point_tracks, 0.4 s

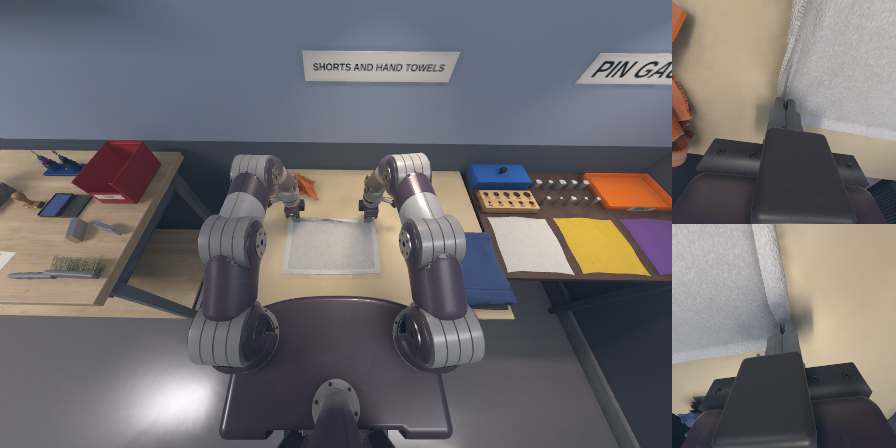R 134 -22 954, 0 52 86, 0 -86 52, 4. L -168 -24 955, 0 51 86, 0 86 -51, 4. Base. Head 0 58. Camera 1623, 0 -53 -85
0: (370.4, 200.8, 0.851)
1: (366.8, 220.2, 0.947)
2: (366.4, 215.4, 0.960)
10: (290.7, 200.5, 0.852)
11: (295.3, 219.8, 0.949)
12: (295.8, 215.1, 0.961)
base: (0.000, 0.000, 0.000)
head: (-0.001, 1.011)

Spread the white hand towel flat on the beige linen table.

0: (370.3, 200.2, 0.853)
1: (366.7, 219.3, 0.950)
2: (366.4, 215.4, 0.960)
10: (290.8, 200.0, 0.854)
11: (295.4, 219.0, 0.952)
12: (295.8, 215.0, 0.962)
